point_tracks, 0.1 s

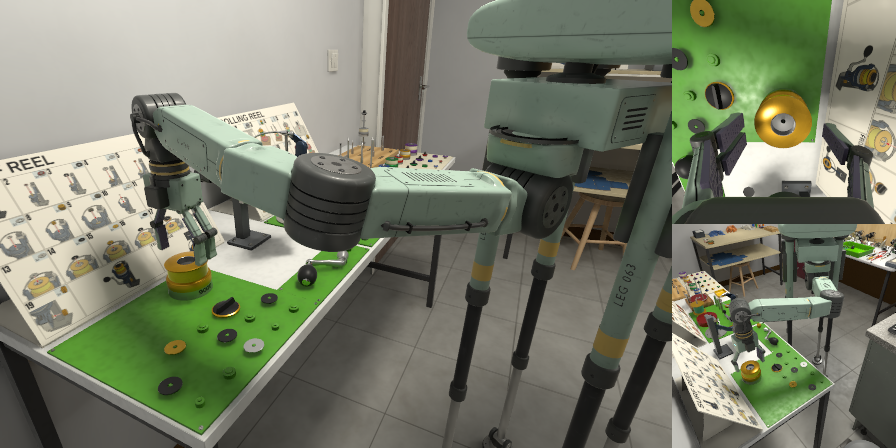R -286 48 737, -1 91 41, -90 -19 40, 96. Base. Camera 431, 1 -91 -41
0: (172.5, 188.0, 0.688)
1: (206.4, 255.4, 0.714)
2: (160.7, 242.2, 0.760)
base: (0.000, 0.000, 0.000)

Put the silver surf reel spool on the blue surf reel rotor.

0: (173.1, 191.2, 0.691)
1: (206.8, 258.3, 0.717)
2: (161.3, 245.0, 0.763)
